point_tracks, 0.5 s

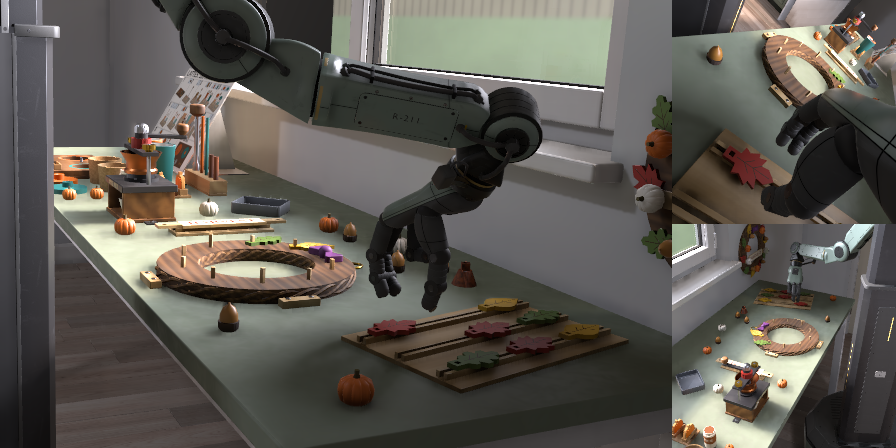R 95 87 1181, -5 98 20, -66 -19 72, 54, tips 19 20 149, 30 94 150, 8 93 150, -13 48 79. Base. Camera 380, 5 -98 -20
0: (414.4, 199.4, 1.156)
1: (428.7, 296.5, 1.154)
2: (387.9, 282.9, 1.207)
3: (0.019, 0.020, 0.149)
4: (0.030, 0.094, 0.150)
5: (0.008, 0.093, 0.150)
6: (-0.013, 0.048, 0.079)
base: (0.000, 0.000, 0.000)

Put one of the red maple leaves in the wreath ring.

0: (400.7, 220.1, 1.142)
1: (413.8, 318.2, 1.140)
2: (376.0, 303.7, 1.193)
3: (0.020, 0.021, 0.148)
4: (0.030, 0.091, 0.150)
5: (0.008, 0.092, 0.150)
6: (-0.013, 0.049, 0.080)
